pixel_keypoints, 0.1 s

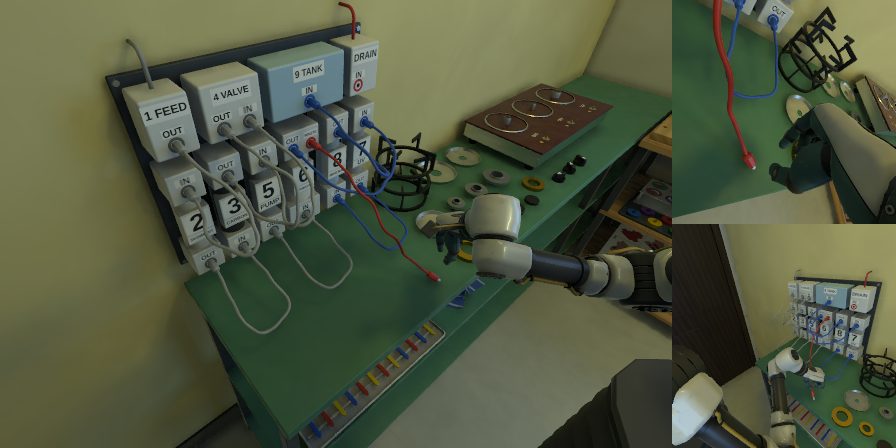R 239 64 813, 4 73 68, -15 -67 73, 12, tips 15 28 124, 15 66 125, 6 44 75, -10 40 66, -22 40 60. Base. Camera 1481, 1 -74 -67

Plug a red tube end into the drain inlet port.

R612497524605565519600546524t500500500i500500500m500500500r500500500l500500500 B500500500
